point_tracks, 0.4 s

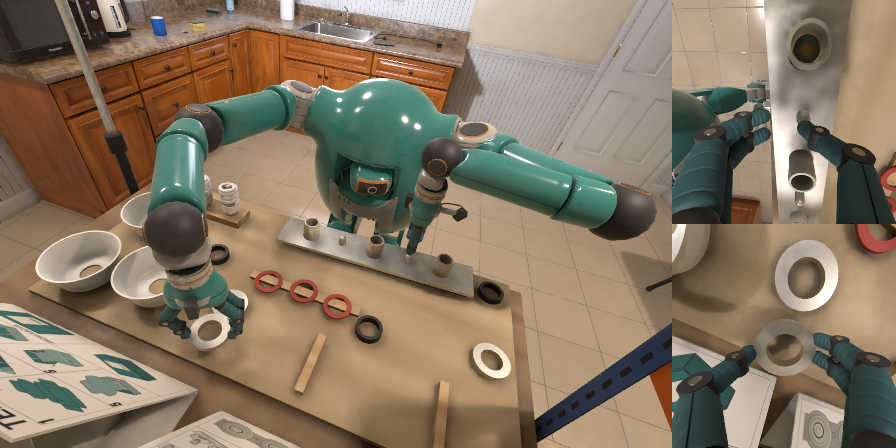R -222 183 560, -9 75 65, 98 -6 19, 59, tips 0 -39 145, 12 38 147, -12 38 147. L 179 42 748, -4 69 72, -37 66 -65, 29, tips 0 24 145, 12 -23 146, -12 -23 147. Base. Camera 1462, 9 -75 -65
0: (194.1, 285.1, 0.482)
1: (183.5, 330.9, 0.553)
2: (231.7, 325.4, 0.568)
3: (0.000, -0.039, 0.145)
4: (0.012, 0.038, 0.147)
5: (-0.012, 0.038, 0.147)
10: (424.8, 203.3, 0.661)
11: (409.8, 248.7, 0.732)
12: (414.3, 234.1, 0.764)
13: (0.000, 0.024, 0.145)
14: (0.012, -0.023, 0.146)
15: (-0.012, -0.023, 0.147)
base: (0.000, 0.000, 0.000)

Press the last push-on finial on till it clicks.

0: (194.1, 285.0, 0.482)
1: (188.3, 330.3, 0.554)
2: (227.1, 325.8, 0.566)
3: (0.000, -0.025, 0.143)
4: (0.012, 0.027, 0.146)
5: (-0.012, 0.027, 0.145)
10: (424.2, 205.2, 0.664)
11: (409.4, 250.1, 0.735)
12: (414.0, 235.2, 0.767)
14: (0.012, -0.024, 0.146)
15: (-0.012, -0.024, 0.147)
